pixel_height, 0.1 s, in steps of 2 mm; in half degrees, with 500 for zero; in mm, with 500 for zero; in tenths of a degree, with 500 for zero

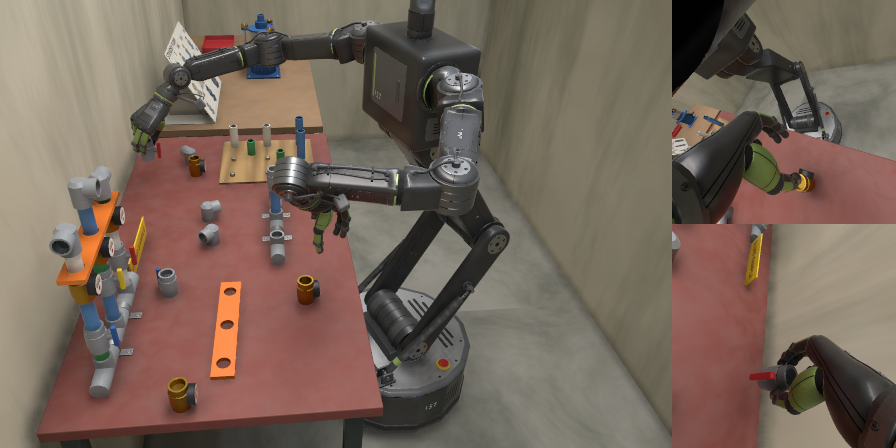R -535 788 1522, -35 93 14, -39 -1 -92, 34, tips 15 23 124, 23 72 125, 7 71 125, -10 43 56, -22 42 51. L 3 730 998, 0 100 0, -57 1 -82, 57, tips 15 -11 124, 24 -83 125, 6 -83 126, -10 -40 66, -21 -39 59. Base. Camera 1702, 1 57 82, 100 -2 0

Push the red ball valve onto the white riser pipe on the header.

R146145457500500500485t502518496i499490498m500492497r500500500l500500500 L329238486500500500501t500500500i500500500m500501500r500500500l500500500 B500499498
